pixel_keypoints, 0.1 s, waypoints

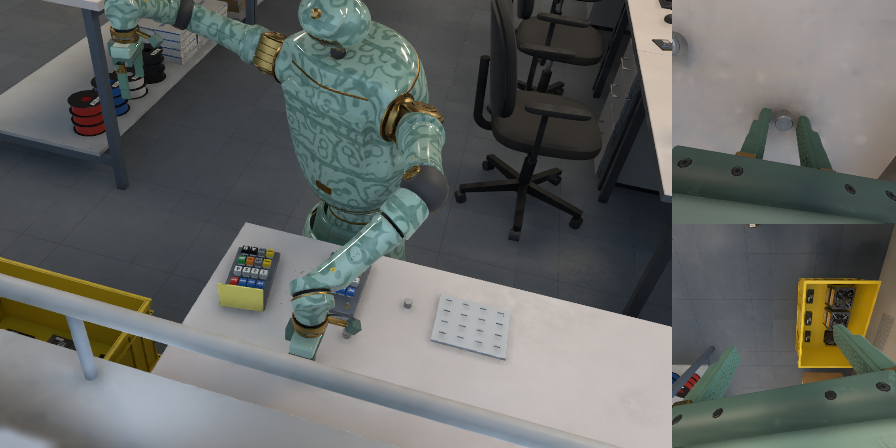R -529 -367 1646, -7 76 65, -5 64 -76, 110. L -59 288 1297, -7 76 65, -29 60 -74, 31. Base. Camera 1817, 7 -76 -65

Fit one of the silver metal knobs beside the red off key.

R291223500305271500290307500 L473651500469713509472702491 B500500500
